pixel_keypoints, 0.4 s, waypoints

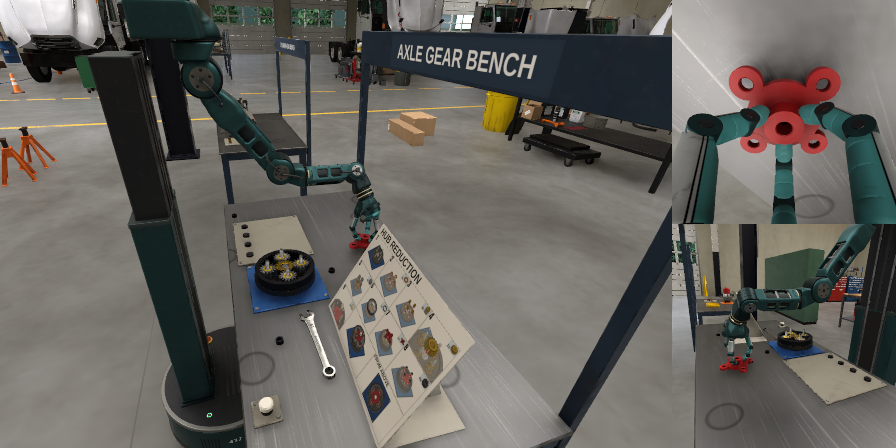R 111 46 1298, -2 87 49, -72 -35 60, 33, tips 0 -25 152, 22 13 153, -21 12 152. Base. Camera 708, 2 -87 -49

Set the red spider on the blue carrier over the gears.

R514464443518512449510506443t500526486i467481478m531482479 B500500500
